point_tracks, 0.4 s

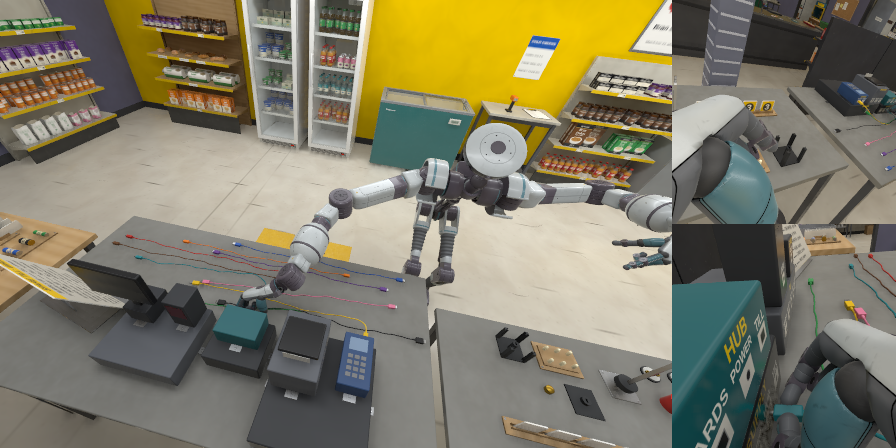R -348 378 1014, -29 95 12, -93 -31 19, 0, tips 22 43 133, 27 71 136, 9 55 79. L 1128 120 1012, -73 20 65, 44 -58 68, 85, tips 21 14 152, 22 -129 153, 8 -54 93. Base. Camera 1013, 9 -74 -67
0: (254.3, 291.1, 1.000)
1: (248.7, 320.1, 1.012)
2: (244.3, 318.2, 1.016)
3: (0.022, 0.043, 0.133)
4: (0.027, 0.071, 0.136)
5: (0.009, 0.055, 0.079)
10: (670.7, 249.6, 0.934)
11: (618.3, 245.0, 1.048)
12: (626.8, 262.8, 0.976)
13: (0.021, 0.014, 0.152)
14: (0.022, -0.129, 0.153)
15: (0.008, -0.054, 0.093)
base: (0.000, 0.000, 0.000)

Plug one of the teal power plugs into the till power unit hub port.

0: (253.3, 293.9, 0.993)
1: (247.7, 323.0, 1.005)
2: (243.2, 321.1, 1.009)
3: (0.028, 0.067, 0.119)
4: (0.032, 0.048, 0.120)
10: (670.8, 249.9, 0.933)
11: (618.4, 245.3, 1.047)
12: (626.8, 263.2, 0.976)
13: (0.021, 0.013, 0.152)
14: (0.022, -0.130, 0.153)
15: (0.008, -0.055, 0.093)
base: (0.000, 0.000, 0.001)
